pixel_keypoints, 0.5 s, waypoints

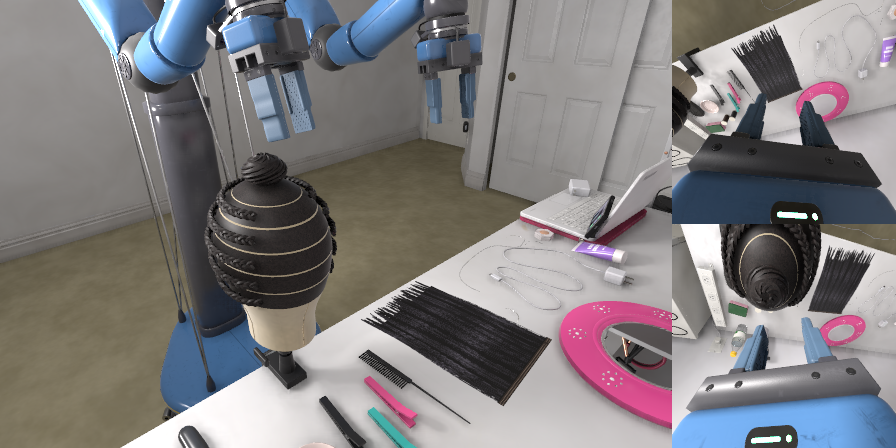R -57 -122 520, 24 93 28, 48 -37 80, 48. L 203 -194 729, 14 93 33, 97 -19 12, 48. Camera 1297, -3 -89 -46

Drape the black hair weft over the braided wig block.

R495213619512354626516342627 L605241512626347496588351537
